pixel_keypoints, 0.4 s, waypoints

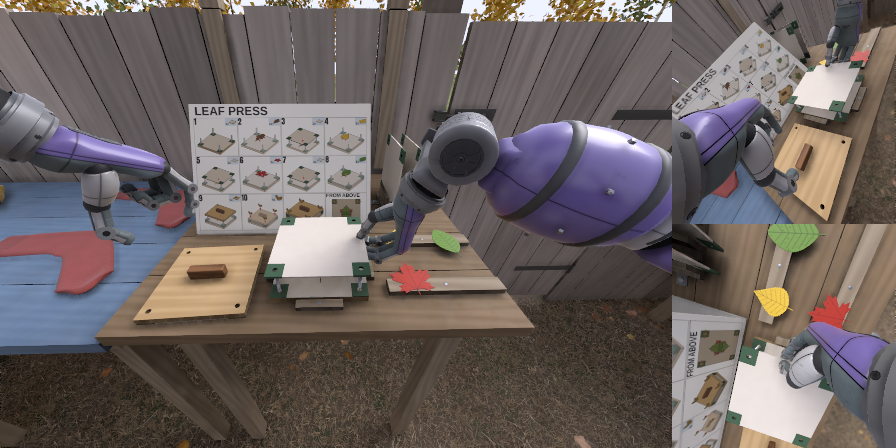R 39 18 423, -83 19 52, 47 75 47, 0, tips 20 58 115, 22 67 125, 4 66 126, -13 66 121. L -248 1 317, 0 82 57, -56 47 -68, 42, tips 15 -8 117, 15 -86 119, 6 -44 74, -10 -40 66. Base. Head 0 35. Camera 335, 0 -82 -57

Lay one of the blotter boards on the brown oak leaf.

R584497506517509505521520505t504521483i499480493m500497499r500496499 L277369498298518493350485503t500499499i500500500m500500500r500500500 B500500500 E500500
